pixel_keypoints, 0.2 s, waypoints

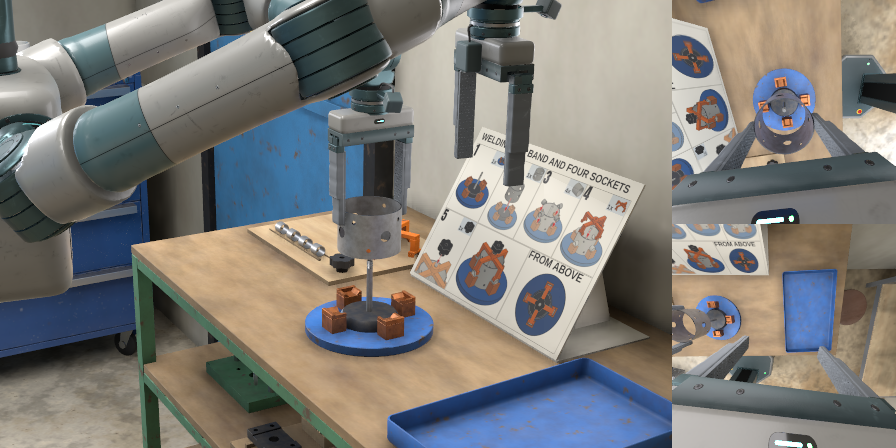R 198 -81 1458, 0 95 32, 35 30 -89, 128. L 54 -20 1776, -1 95 33, -88 15 -46, 101. Camera 751, 0 -95 -32

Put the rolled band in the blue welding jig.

R654270500 L535399501504516502563499500
